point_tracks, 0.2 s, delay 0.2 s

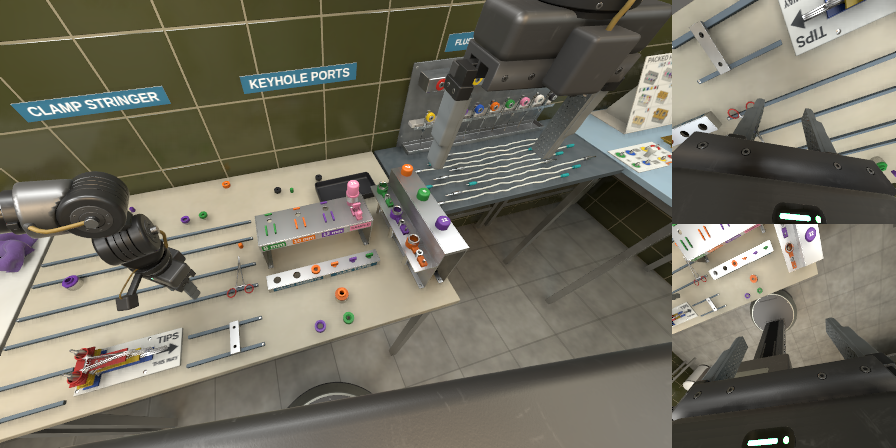R 164 -78 273, 0 61 79, 99 -11 9, 110. L -359 154 618, 0 61 79, -94 -27 20, 53. Base. Camera 691, 0 -61 -79
0: (577.3, -0.2, 0.178)
1: (432.8, 153.7, 0.267)
2: (550.0, 142.9, 0.278)
10: (155.0, 263.3, 0.523)
11: (169.8, 283.5, 0.625)
12: (195.4, 293.3, 0.610)
base: (0.000, 0.000, 0.000)

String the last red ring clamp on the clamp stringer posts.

0: (577.5, 0.0, 0.178)
1: (432.9, 153.8, 0.267)
2: (550.1, 143.1, 0.278)
10: (197.0, 240.8, 0.563)
11: (201.9, 268.4, 0.656)
12: (231.5, 266.8, 0.659)
